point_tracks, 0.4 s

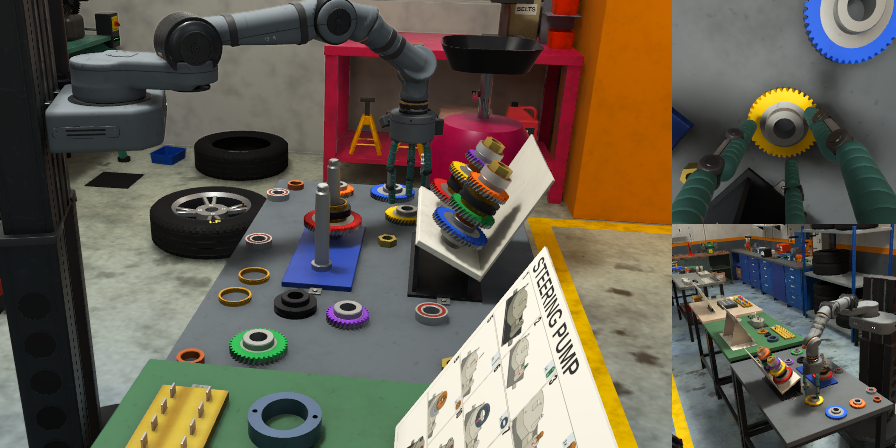R 166 -64 1678, -2 93 37, 16 -37 92, 64. Base. Camera 583, 2 -93 -38
0: (410.1, 144.9, 1.633)
1: (405.4, 201.3, 1.640)
2: (408.1, 189.3, 1.717)
base: (0.000, 0.000, 0.000)

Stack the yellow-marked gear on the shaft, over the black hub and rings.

0: (409.5, 155.9, 1.643)
1: (405.4, 210.1, 1.661)
2: (407.4, 201.0, 1.716)
